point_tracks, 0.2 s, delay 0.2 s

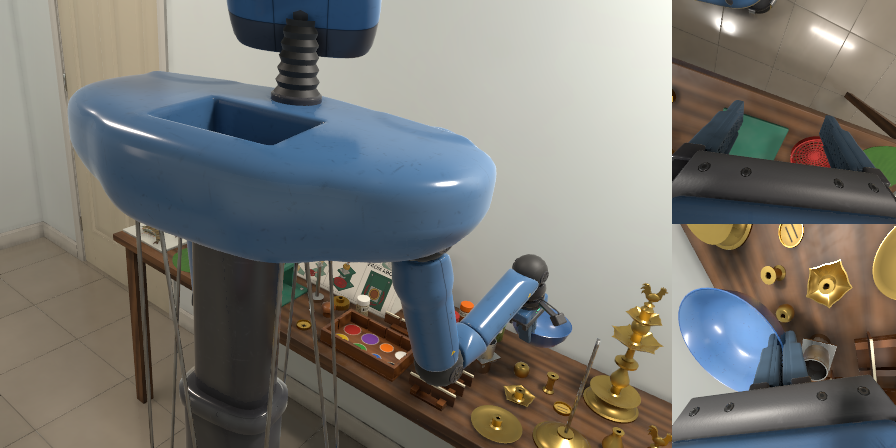R 479 277 1405, 18 77 62, -72 53 -45, 7. L -296 157 1621, -9 90 42, -89 -27 37, 94. Base. Camera 965, 9 -90 -43
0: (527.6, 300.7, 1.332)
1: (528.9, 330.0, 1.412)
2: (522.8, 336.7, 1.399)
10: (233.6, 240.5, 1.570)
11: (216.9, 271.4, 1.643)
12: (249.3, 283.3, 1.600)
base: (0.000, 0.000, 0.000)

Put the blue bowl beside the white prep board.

0: (494.0, 296.3, 1.295)
1: (494.5, 325.8, 1.379)
2: (489.5, 332.5, 1.366)
10: (233.5, 240.5, 1.571)
11: (216.8, 271.4, 1.643)
12: (249.2, 283.3, 1.601)
